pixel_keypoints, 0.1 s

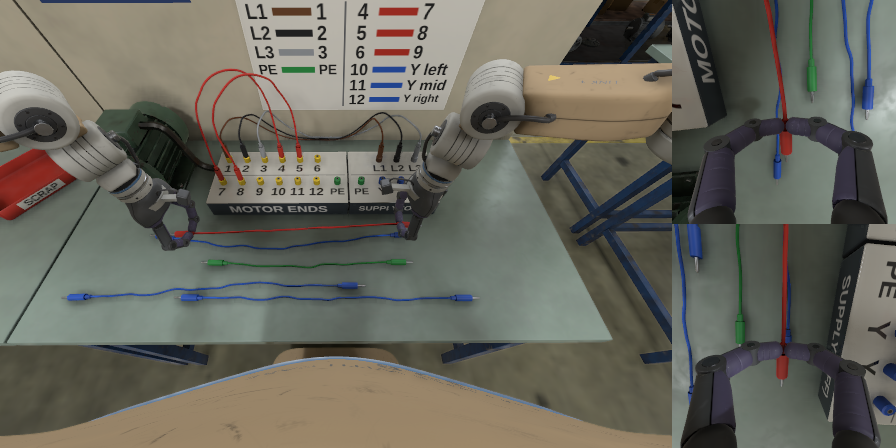R 137 2 594, -21 53 82, -4 -84 54, 1, tips 0 -10 130, 0 8 130. L -308 22 582, 21 54 82, -7 84 -53, 1, tips 0 10 130, 0 -7 131. Base. Head 0 57. Camera 563, 0 -54 -84

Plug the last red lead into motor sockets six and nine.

R586449500561504503560496497t500506497i500490494 L315463500356518503358509497t500492495i500511493 B500500500
